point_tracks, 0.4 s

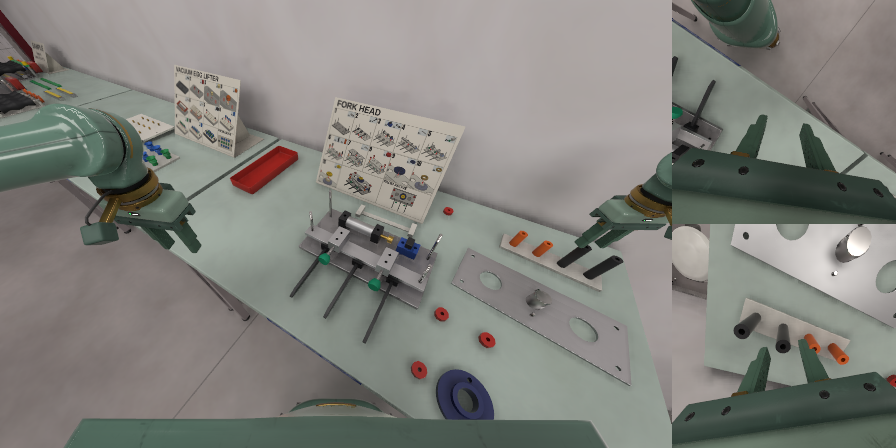R 626 44 546, 0 66 75, -100 -1 1, 40. L -300 38 431, -1 66 75, -99 -12 10, 46. Base. Head 0 49. Camera 554, 0 -66 -75
0: (642.7, 205.8, 0.456)
1: (604.3, 241.3, 0.546)
2: (579.4, 241.0, 0.546)
10: (139.0, 195.6, 0.342)
11: (163.7, 240.6, 0.435)
12: (195.5, 244.9, 0.428)
base: (0.000, 0.000, 0.000)
head: (0.003, 0.851)

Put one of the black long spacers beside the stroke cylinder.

0: (626.7, 217.7, 0.482)
1: (592.5, 249.7, 0.572)
2: (568.8, 249.4, 0.572)
10: (139.3, 195.5, 0.342)
11: (163.9, 240.5, 0.435)
12: (195.6, 244.8, 0.428)
